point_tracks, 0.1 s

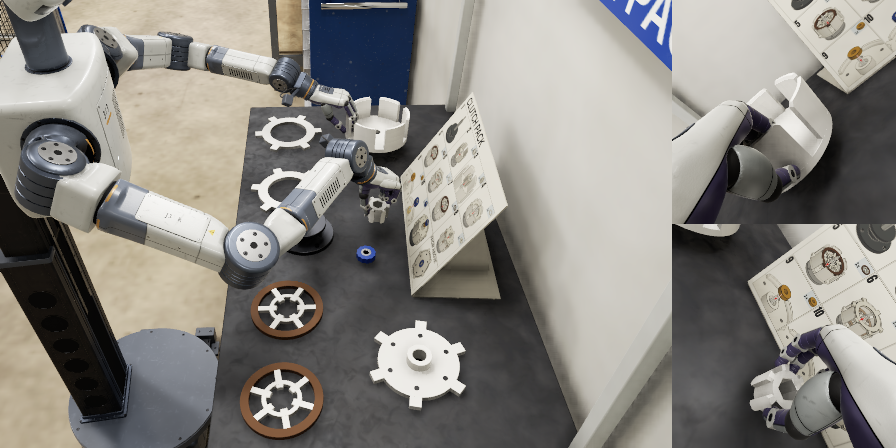R 97 -46 1351, -1 74 68, 81 -39 43, 40, tips 14 19 124, 24 76 125, 6 73 125, -10 43 57, -21 41 52. L 31 -270 1580, 39 72 58, -91 20 36, 4, tips 17 -37 124, 20 -58 124, 4 -53 125, -12 -54 122, -28 -56 109. Base. Camera 939, 1 -74 -67
0: (378.8, 163.3, 1.270)
1: (365.8, 208.6, 1.338)
2: (385.4, 199.2, 1.364)
3: (0.014, 0.019, 0.124)
4: (0.024, 0.076, 0.125)
5: (0.006, 0.073, 0.125)
6: (-0.010, 0.043, 0.057)
7: (-0.021, 0.041, 0.052)
10: (329.1, 89.8, 1.511)
11: (342.1, 127.6, 1.584)
12: (350.0, 125.4, 1.576)
13: (0.017, -0.037, 0.124)
14: (0.020, -0.058, 0.124)
15: (0.004, -0.053, 0.125)
16: (-0.012, -0.054, 0.122)
17: (-0.028, -0.056, 0.109)
base: (0.000, 0.000, 0.000)

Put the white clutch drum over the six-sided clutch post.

0: (378.4, 162.9, 1.269)
1: (367.9, 207.1, 1.341)
2: (382.7, 200.0, 1.360)
3: (0.015, 0.026, 0.123)
4: (0.023, 0.070, 0.124)
5: (0.006, 0.072, 0.125)
10: (328.2, 89.0, 1.508)
11: (342.7, 126.4, 1.581)
12: (349.2, 124.4, 1.573)
13: (0.019, -0.073, 0.105)
14: (0.020, -0.043, 0.118)
15: (0.005, -0.044, 0.120)
16: (-0.011, -0.048, 0.119)
17: (-0.026, -0.055, 0.109)
